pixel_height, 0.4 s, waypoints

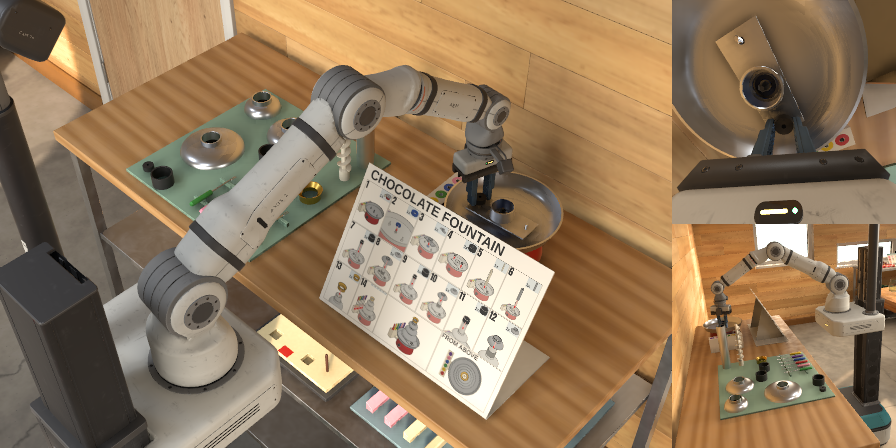R 254 1268 1425, 1 100 1, -90 1 -44, 26. Base. Camera 1384, -2 68 73, 100 3 0

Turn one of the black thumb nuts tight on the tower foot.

R478195116501609500494 B500500500
